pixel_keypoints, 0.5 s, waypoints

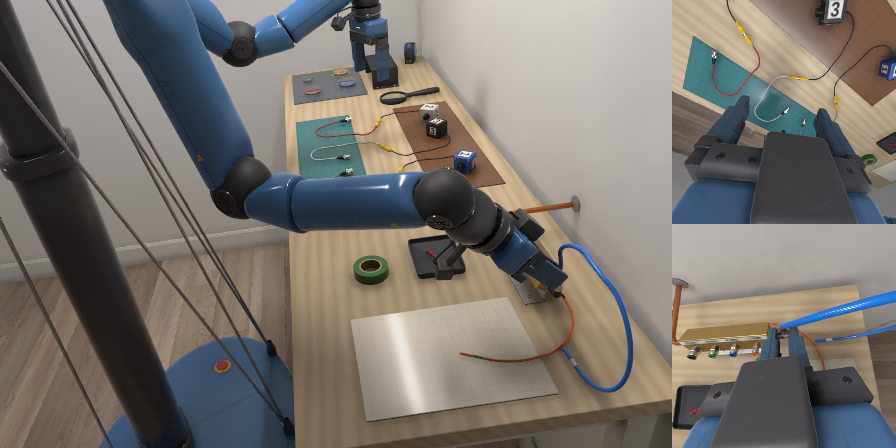R 307 70 794, 77 46 45, 18 52 -83, 16. L 86 -374 1352, 11 83 54, 49 42 -76, 94. Base. Camera 623, -11 -84 -54

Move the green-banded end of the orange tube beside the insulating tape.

R653517500700559505715587495 L530194500 B501500500
